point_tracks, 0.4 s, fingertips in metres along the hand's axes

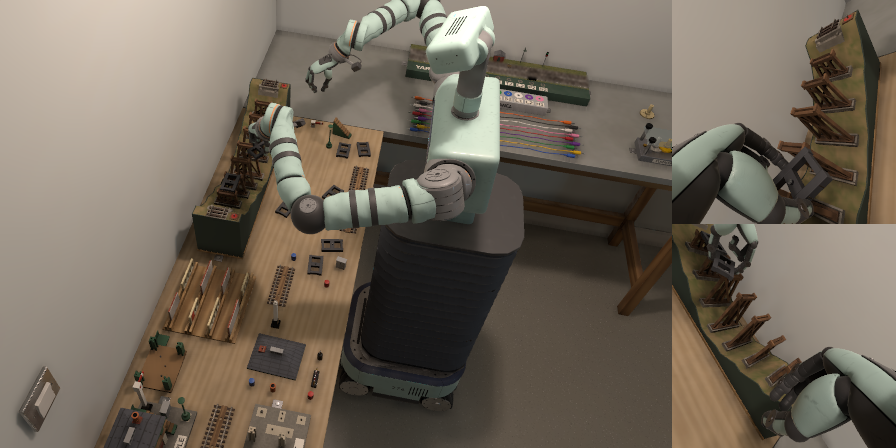R -51 -411 1860, -7 64 76, -99 2 -11, 10, tips 13 28 105, 18 51 105, 4 51 105. L -215 -214 1734, -6 64 77, 69 59 -43, 22, tips 13 -16 105, 13 -63 105, 5 -37 53. Base. Camera 1394, 7 -64 -76
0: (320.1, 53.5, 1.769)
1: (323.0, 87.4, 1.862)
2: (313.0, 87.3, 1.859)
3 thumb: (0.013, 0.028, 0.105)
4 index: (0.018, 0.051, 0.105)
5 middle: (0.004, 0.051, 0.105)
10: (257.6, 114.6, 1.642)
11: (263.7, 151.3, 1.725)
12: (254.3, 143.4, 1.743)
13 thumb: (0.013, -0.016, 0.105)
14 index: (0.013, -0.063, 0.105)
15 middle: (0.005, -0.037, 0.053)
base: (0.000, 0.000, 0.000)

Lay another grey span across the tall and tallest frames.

0: (320.1, 53.5, 1.769)
1: (323.1, 87.4, 1.862)
2: (313.0, 87.3, 1.859)
3 thumb: (0.013, 0.027, 0.105)
10: (244.4, 109.0, 1.650)
11: (250.4, 143.3, 1.740)
12: (242.0, 140.7, 1.744)
13 thumb: (0.014, -0.033, 0.101)
14 index: (0.015, -0.045, 0.101)
